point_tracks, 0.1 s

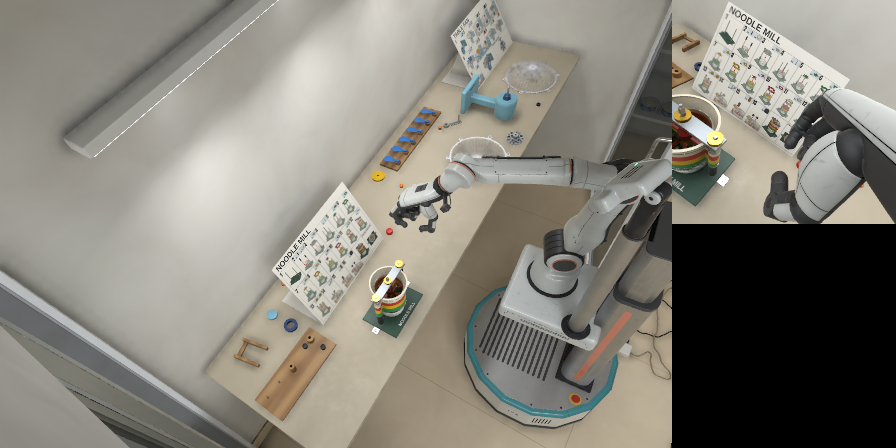R 257 16 1550, 8 73 68, -90 -24 37, 22, tips 24 36 154, 24 97 157, 9 62 106, -14 57 94, -30 55 84. Base. Camera 1527, -16 -58 -80
0: (413.6, 200.4, 1.468)
1: (418.5, 229.5, 1.542)
2: (406.4, 226.4, 1.558)
3: (0.024, 0.036, 0.154)
4: (0.024, 0.097, 0.157)
5: (0.009, 0.062, 0.106)
6: (-0.014, 0.057, 0.094)
7: (-0.030, 0.055, 0.084)
base: (0.000, 0.000, 0.000)

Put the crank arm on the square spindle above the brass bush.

0: (413.5, 200.4, 1.468)
1: (418.5, 229.5, 1.542)
2: (406.4, 226.4, 1.558)
base: (-0.002, -0.031, 0.000)
